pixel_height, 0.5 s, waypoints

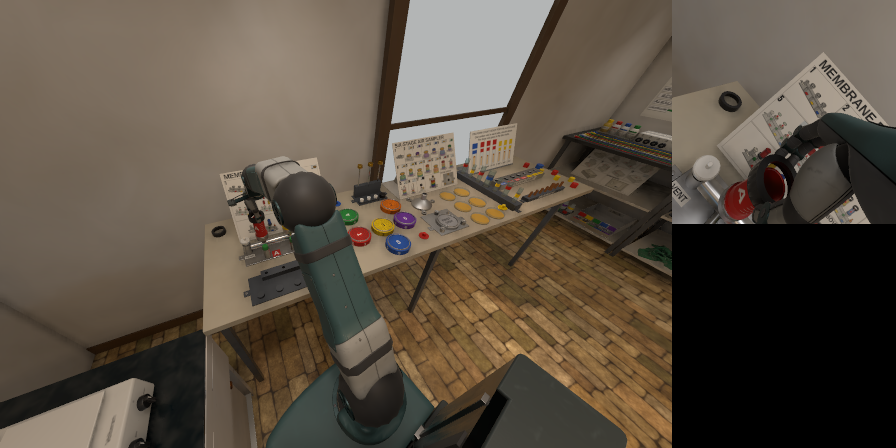R -305 527 665, 0 100 0, -54 0 84, 53, tips 15 11 124, 24 79 125, 6 80 125. Base. Head -38 41. Camera 709, 0 65 76, 100 0 0

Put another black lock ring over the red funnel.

R255217167500500500485t500511499i499495500m500494499 B500500500
